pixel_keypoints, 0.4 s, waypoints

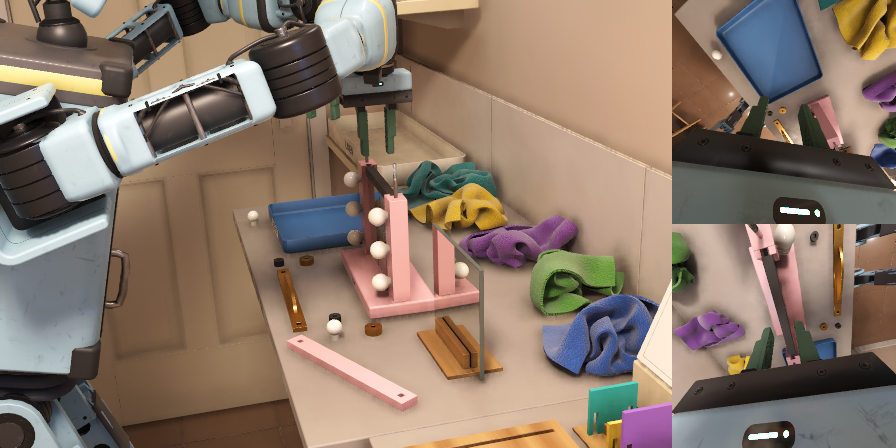R 67 -126 1358, 6 94 33, -98 11 -14, 30. L -24 -215 1602, 7 94 33, 86 11 -49, 43. Base. Camera 586, -6 -94 -33

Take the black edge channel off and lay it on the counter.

R539325514557430514527434514 L482238500 B500500500
